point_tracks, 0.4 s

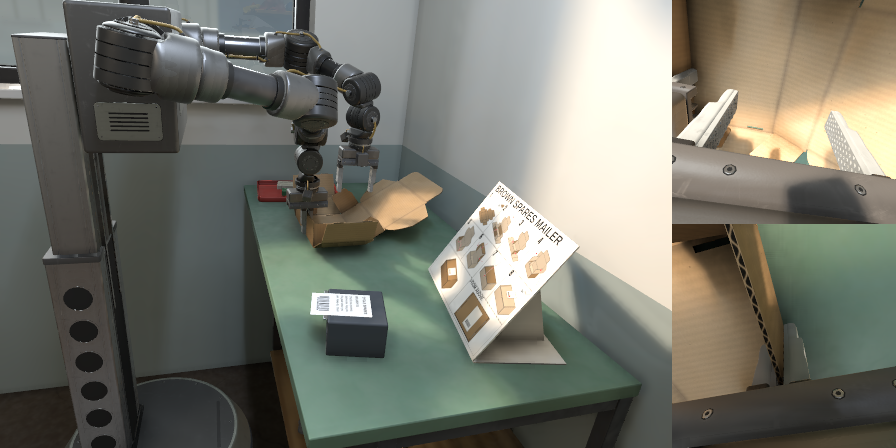R -87 15 1351, -5 92 38, -96 6 -28, 3. L 56 -108 1376, -9 92 38, 96 -1 27, 86. Base. Camera 1407, 6 -92 -38
0: (306.4, 189.1, 1.305)
1: (309.0, 228.0, 1.354)
2: (301.4, 228.5, 1.348)
10: (358.4, 146.8, 1.331)
11: (370.7, 186.7, 1.391)
12: (336.6, 186.5, 1.362)
base: (0.000, 0.000, 0.000)

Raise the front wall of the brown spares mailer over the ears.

0: (306.3, 196.4, 1.250)
1: (308.0, 236.8, 1.299)
2: (301.0, 237.2, 1.293)
10: (358.4, 147.0, 1.330)
11: (370.7, 186.9, 1.390)
12: (336.6, 186.6, 1.361)
